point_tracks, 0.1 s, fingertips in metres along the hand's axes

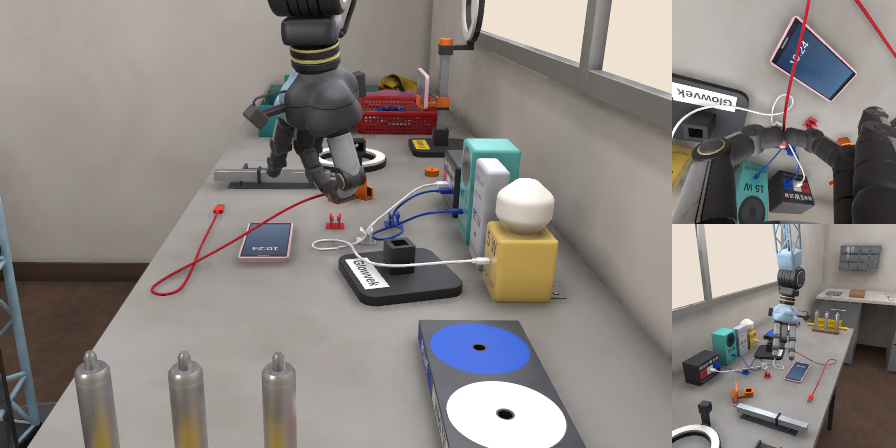R -9 -44 893, 8 84 54, -51 -43 74, 0, tips 0 -12 158, 30 108 170, 0 9 160, -30 104 172. Camera 351, 1 -94 -34
0: (319.7, 107.4, 0.829)
1: (331.8, 193.2, 0.886)
2: (324.3, 187.4, 0.901)
3 thumb: (0.000, -0.012, 0.158)
4 index: (0.030, 0.108, 0.170)
5 middle: (0.000, 0.009, 0.160)
6 ring: (-0.030, 0.104, 0.172)

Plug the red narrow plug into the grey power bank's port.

0: (356.8, 116.6, 0.813)
1: (368.3, 203.4, 0.869)
2: (362.2, 196.7, 0.885)
3 thumb: (0.000, -0.009, 0.156)
4 index: (0.030, 0.112, 0.167)
5 middle: (0.000, 0.004, 0.157)
6 ring: (-0.030, 0.101, 0.173)
